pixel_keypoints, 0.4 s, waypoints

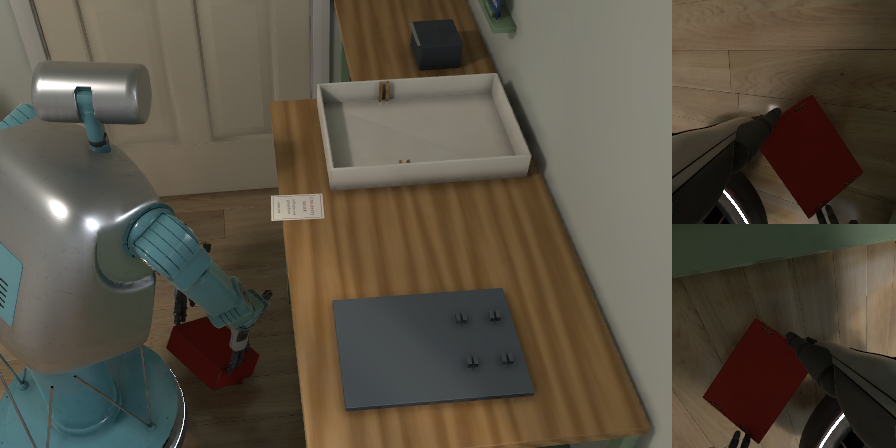R -314 301 2224, -64 -3 77, 13 98 15, 30, tips 56 104 75, 26 143 96, 5 154 101. L -376 257 2262, 60 80 -1, 62 -47 -63, 30, tips 55 -104 74, 27 -145 95, 5 -153 102. Base. Camera 2049, 1 -68 -73

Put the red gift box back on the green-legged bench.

R413663501388642501391663501t500500500i500501499m499492509 L346578500375624501367633499t500500501i500500501m500507508 B500500500
